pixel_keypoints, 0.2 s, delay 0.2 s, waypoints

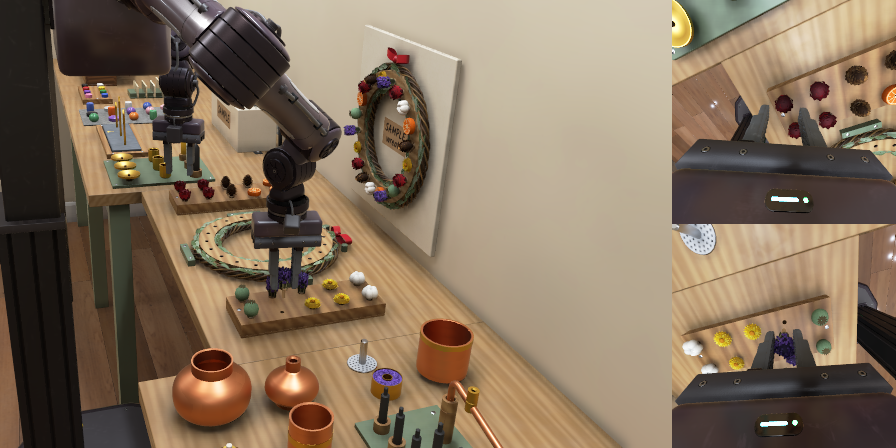R -88 97 1212, -7 91 40, -97 3 -23, 23. L -371 -131 1687, -7 91 40, 99 9 -4, 39. Base. Camera 664, 7 -91 -40

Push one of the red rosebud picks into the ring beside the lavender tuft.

R463441550465534545454535549 L343343501356418501332415500 B500500500
